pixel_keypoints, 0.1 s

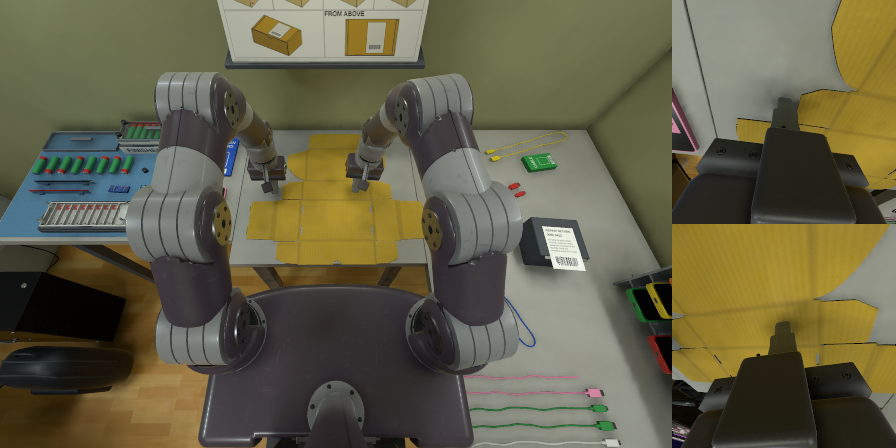R 60 -112 858, -17 45 88, 99 7 16, 0. L -186 -108 858, 0 45 89, 100 -1 0, 0. Base. Head 0 63. Camera 1534, 0 -45 -89

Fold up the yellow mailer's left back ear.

R529409507516445506522446506 L430411507442447506436447506 B500500500 E501499
